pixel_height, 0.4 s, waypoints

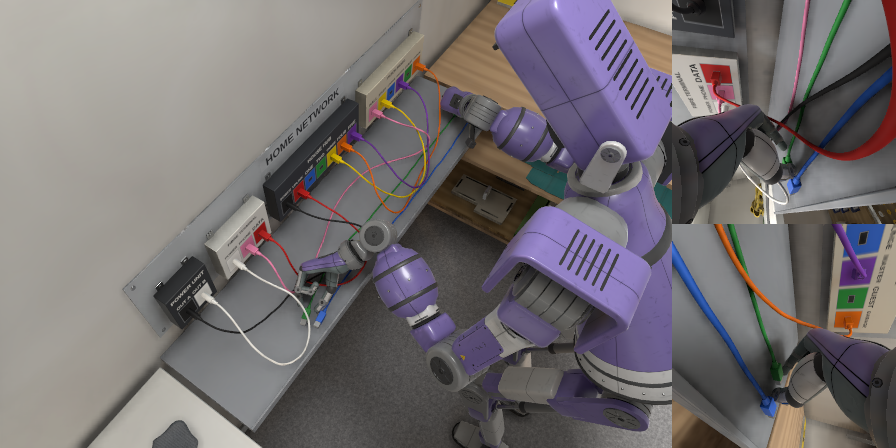R 318 1063 1128, 44 66 61, -82 0 58, 12, tips 15 27 125, 15 66 125, 6 43 74, -10 40 66. L -94 1064 522, -30 65 -69, 92 1 -39, 13, tips 15 -28 124, 15 -67 125, 6 -43 74, -10 -40 66. Base. Camera 1077, -3 82 57, 100 3 0

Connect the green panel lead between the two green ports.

R456111013500500500501t500500500i499500501m500500500r500500500 L307309013500500500499t500500500i500501500m500500500r500500500 B500500500
